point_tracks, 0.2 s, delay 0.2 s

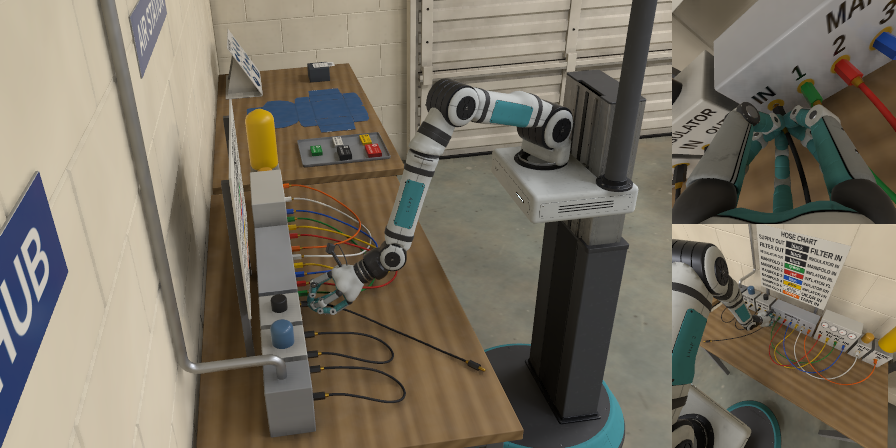R -62 207 1795, -83 51 24, 56 66 51, 6, tips 0 -10 140, 10 -4 143, 9 7 142, -9 8 142, -11 -4 143. Base. Camera 1118, -5 -87 -49
0: (349.1, 278.9, 1.766)
1: (308.5, 298.3, 1.789)
2: (314.2, 304.3, 1.802)
3: (0.000, -0.010, 0.140)
4: (0.010, -0.004, 0.143)
5: (0.009, 0.007, 0.142)
6: (-0.009, 0.008, 0.142)
7: (-0.011, -0.004, 0.143)
base: (0.000, 0.000, 0.000)

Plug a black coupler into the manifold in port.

0: (343.3, 278.7, 1.763)
1: (301.6, 297.0, 1.782)
2: (309.2, 305.0, 1.800)
3: (0.000, 0.006, 0.129)
4: (-0.019, 0.007, 0.116)
5: (-0.012, -0.016, 0.116)
6: (0.011, -0.016, 0.116)
7: (0.019, 0.006, 0.116)
